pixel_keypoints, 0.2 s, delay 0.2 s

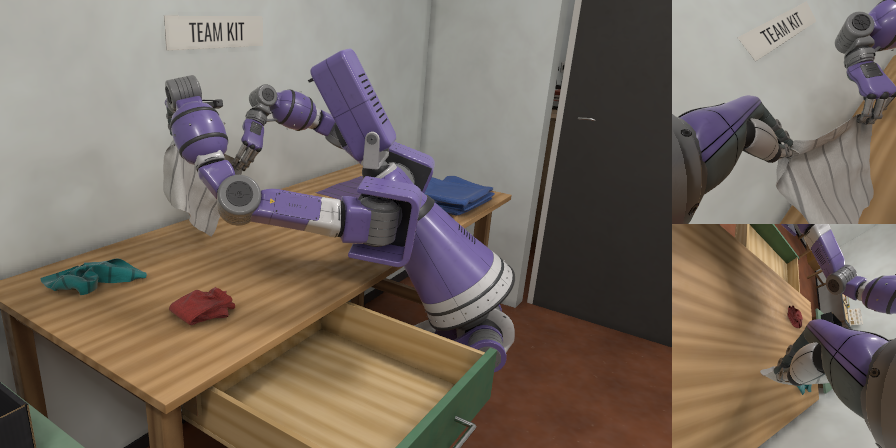R -280 -173 1764, -48 82 31, 23 45 -86, 0, tips 12 41 125, 21 45 124, 3 50 127, -13 47 122. L -404 -244 1550, -19 69 70, 30 72 -63, 0, tips 14 -40 125, 21 -53 126, 3 -52 126, -13 -47 122. Base. Camera 1491, 3 -94 -35

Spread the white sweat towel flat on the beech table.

R417340495408395501409399501t507536481i497483491m502487493r500500500 L339322505342387498343378503t505464482i497524489m502511494r500500500 B500500500
